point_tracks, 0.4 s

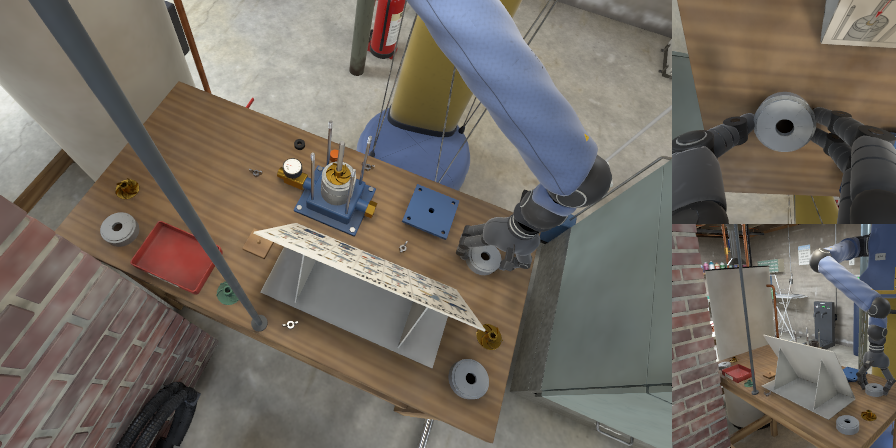R 361 79 945, -6 41 91, -91 -39 12, 70, tips 0 -47 176, 15 46 177, -15 46 177. Base. Camera 900, 6 -41 -91
0: (507.3, 236.9, 0.836)
1: (502.6, 263.2, 0.940)
2: (466.8, 248.3, 0.950)
3: (0.000, -0.047, 0.176)
4: (0.015, 0.046, 0.177)
5: (-0.015, 0.046, 0.177)
base: (0.000, 0.000, 0.000)

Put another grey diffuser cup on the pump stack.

0: (502.8, 220.6, 0.793)
1: (495.3, 248.8, 0.898)
2: (464.0, 235.9, 0.907)
3: (0.000, -0.028, 0.173)
4: (0.015, 0.031, 0.175)
5: (-0.015, 0.030, 0.174)
